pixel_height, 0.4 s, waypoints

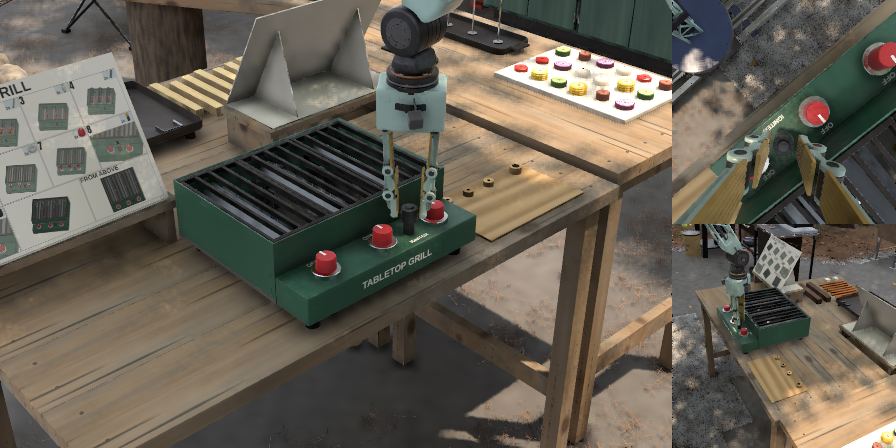R 121 894 1572, 0 100 0, -99 0 12, 40. Base. Camera 1043, -1 51 86, 100 2 0

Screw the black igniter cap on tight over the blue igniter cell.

R408201149500423500500 B500500500
